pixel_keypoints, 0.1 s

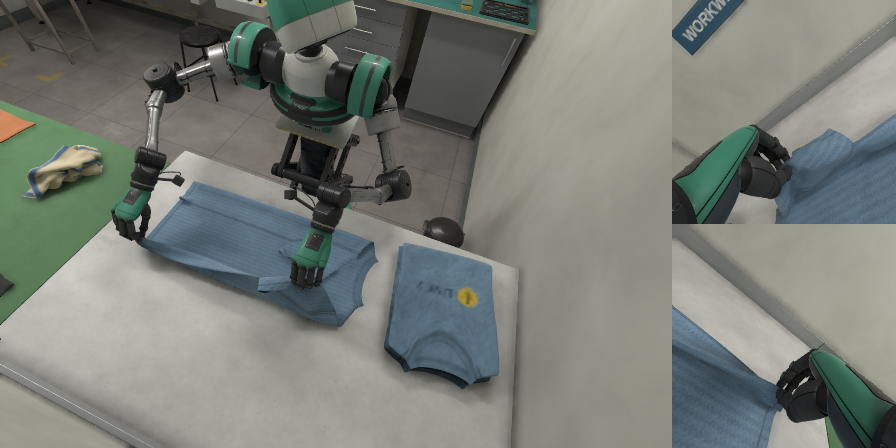R -564 30 907, -17 76 63, -31 57 -76, 0, tips 17 47 121, 20 62 126, 4 58 125, -13 53 121, -28 55 109. L -86 134 778, -17 76 63, 32 -56 76, 0, tips 16 -46 121, 21 -61 125, 3 -59 125, -13 -54 122, -28 -56 109. Base. Camera 856, 7 -58 -81

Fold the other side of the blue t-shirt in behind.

R298463504310509503304515503t502522488i500479492m501491496r500500500l500500500 L472520512468568509465577508t503477487i499519492m501508497r500500500l500500500
